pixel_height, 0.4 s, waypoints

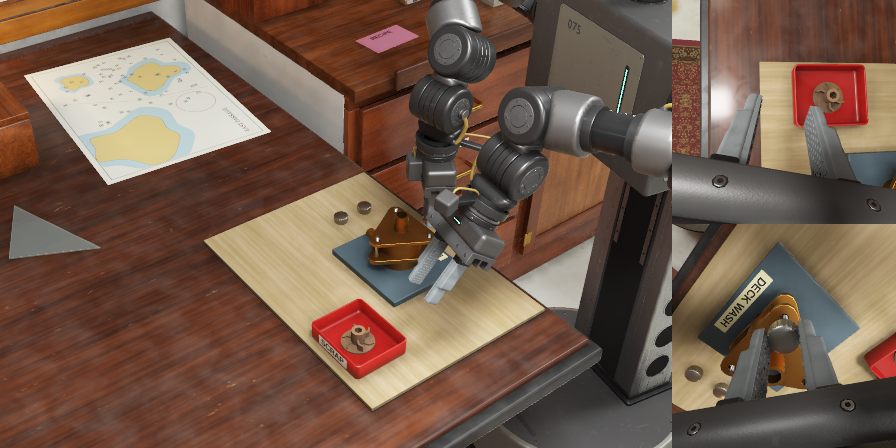R 164 936 1227, 0 100 0, 6 0 -100, 25. L 134 884 994, -51 83 -23, -41 0 91, 37. Base. Camera 1065, 1 62 79, 100 -1 0

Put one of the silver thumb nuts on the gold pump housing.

R430222111500484500490 L425284181 B500500500
